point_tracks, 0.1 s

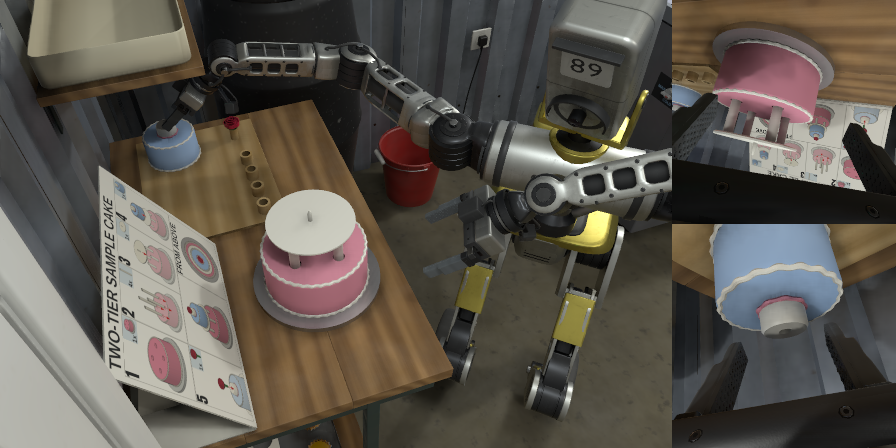R -380 -253 1286, -68 47 57, -8 72 -69, 68. L 165 32 941, -74 37 57, -13 74 -65, 110. Base. Camera 862, -4 -69 -72
0: (199.7, 82.8, 1.218)
1: (177.2, 103.5, 1.316)
2: (166.5, 125.7, 1.255)
10: (495.5, 215.4, 0.873)
11: (431.2, 272.2, 0.899)
12: (432.6, 213.7, 0.984)
base: (0.000, 0.000, 0.000)

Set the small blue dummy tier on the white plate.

0: (195.2, 91.1, 1.233)
1: (173.3, 111.1, 1.332)
2: (162.6, 133.3, 1.271)
10: (495.2, 215.7, 0.873)
11: (431.0, 272.5, 0.899)
12: (432.3, 213.9, 0.984)
